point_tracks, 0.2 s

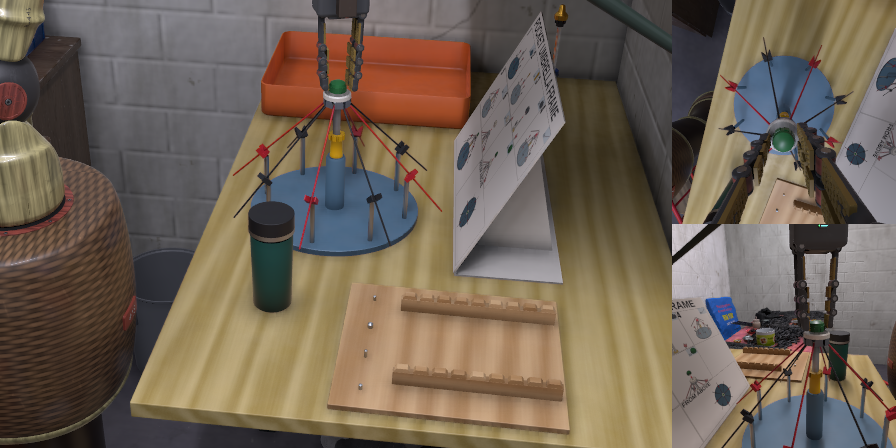R 4 -263 1768, -3 85 52, 97 -11 23, 36. Camera 1831, 2 -85 -52
0: (339.5, 11.6, 1.705)
1: (322.1, 77.4, 1.761)
2: (352.5, 75.0, 1.775)

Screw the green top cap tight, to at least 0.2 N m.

0: (339.4, 12.0, 1.705)
1: (326.1, 80.8, 1.751)
2: (348.4, 72.5, 1.785)
